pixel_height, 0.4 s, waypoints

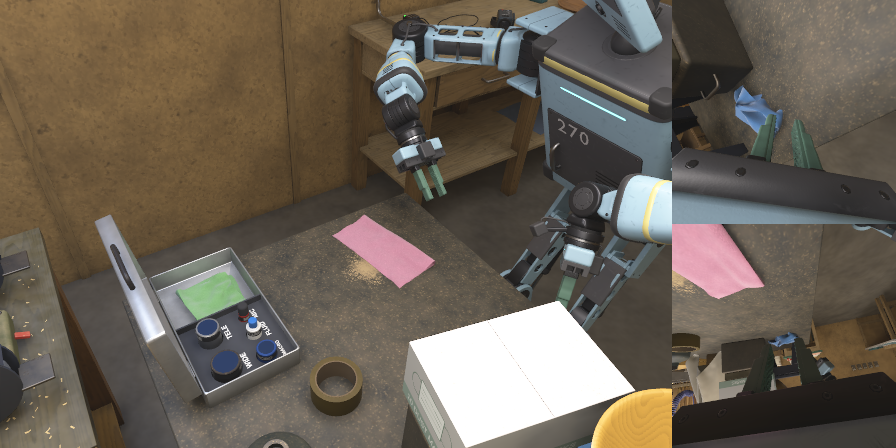R 228 762 1011, 36 64 -68, 87 2 48, 28. L 432 800 699, -25 83 -49, 37 55 75, 22. Base. Camera 930, 0 65 76, 100 0 0

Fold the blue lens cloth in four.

R468201172470509482500 L610370055469478511500
